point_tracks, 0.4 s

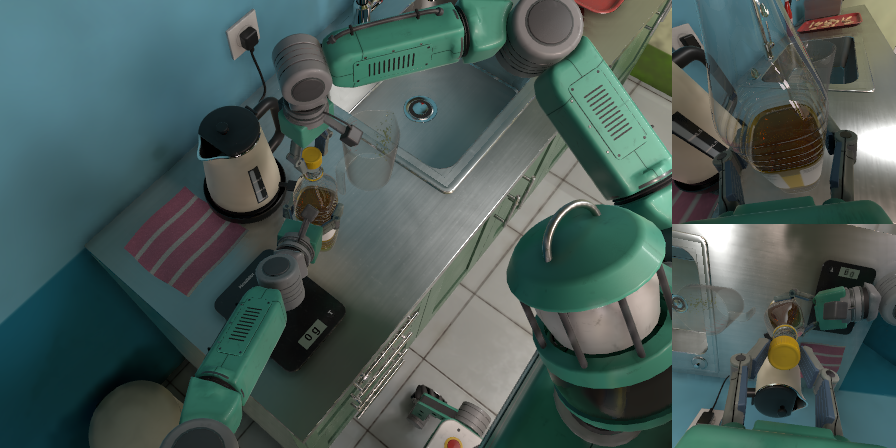R -42 -114 1052, 2 46 89, -68 66 -32, 36. L -37 -37 1200, 26 -62 74, 96 23 -14, 77. Base. Camera 1182, -2 -46 -89
0: (305.3, 112.0, 0.945)
1: (321.3, 145.4, 1.061)
2: (298.3, 166.0, 1.043)
10: (297.0, 244.2, 1.111)
11: (339.8, 209.4, 1.193)
12: (291.9, 198.4, 1.207)
base: (0.000, 0.000, 0.000)

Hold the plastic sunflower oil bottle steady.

0: (305.1, 113.1, 0.944)
1: (319.7, 147.8, 1.058)
2: (299.7, 165.6, 1.043)
10: (297.0, 245.1, 1.110)
11: (338.8, 210.0, 1.192)
12: (292.8, 199.3, 1.205)
